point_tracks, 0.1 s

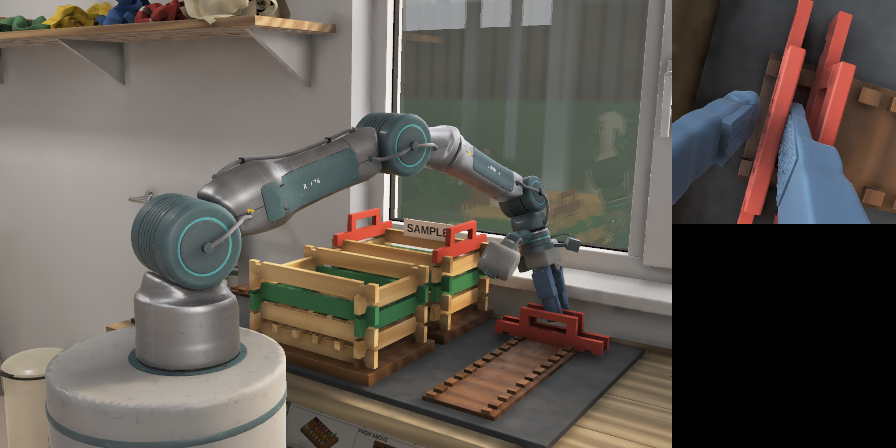R 445 184 1493, 27 96 -3, -61 14 -78, 20. Base. Camera 526, 1 -98 -18
0: (538.5, 256.9, 1.497)
1: (558.4, 311.7, 1.509)
2: (551.0, 316.4, 1.477)
base: (0.000, 0.000, 0.000)

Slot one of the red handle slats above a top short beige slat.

0: (538.4, 256.6, 1.497)
1: (556.5, 312.6, 1.501)
2: (552.8, 314.9, 1.485)
